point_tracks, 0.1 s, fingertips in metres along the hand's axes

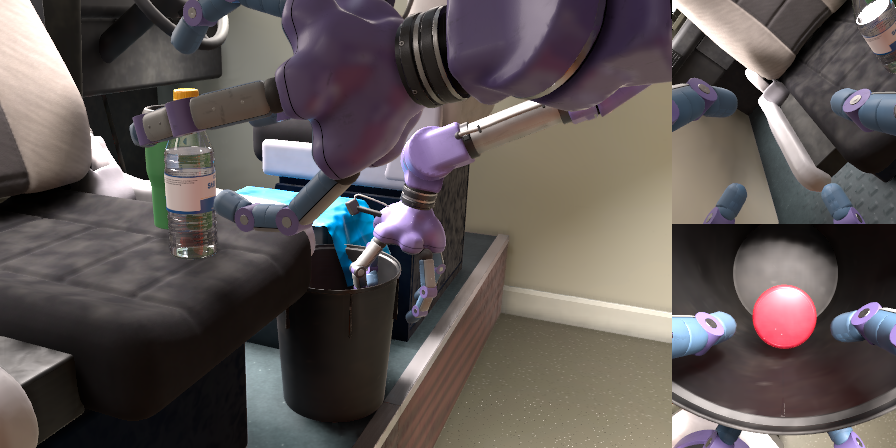R 103 131 1231, -20 92 34, 85 0 52, 110, tips 0 -66 179, 64 0 178, 0 64 178, -64 0 178. L -97 -81 535, -83 12 55, 52 -23 83, 109, tips 0 65 179, 65 0 179, 0 -64 179, -65 0 179. Camera 713, 1 -95 -30
0: (407.3, 234.7, 1.190)
1: (361.6, 297.1, 1.197)
2: (419.7, 292.8, 1.265)
3 thumb: (0.000, -0.066, 0.179)
4 index: (0.064, 0.000, 0.178)
5 middle: (0.000, 0.064, 0.178)
6 ring: (-0.064, 0.000, 0.178)
10: (338.5, 84.5, 0.469)
11: (262.1, 112.5, 0.589)
12: (152.1, 129.3, 0.482)
13 thumb: (0.000, 0.065, 0.179)
14 index: (0.065, 0.000, 0.179)
15 middle: (0.000, -0.064, 0.179)
16 ring: (-0.065, 0.000, 0.179)

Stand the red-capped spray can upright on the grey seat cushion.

0: (406.4, 246.7, 1.197)
1: (360.3, 308.4, 1.203)
2: (418.9, 303.7, 1.273)
4 index: (0.066, 0.000, 0.178)
5 middle: (0.000, 0.066, 0.178)
6 ring: (-0.066, 0.000, 0.178)
10: (338.6, 84.5, 0.469)
11: (262.4, 112.5, 0.589)
12: (152.1, 129.3, 0.482)
14 index: (0.064, 0.000, 0.179)
16 ring: (-0.065, -0.001, 0.179)
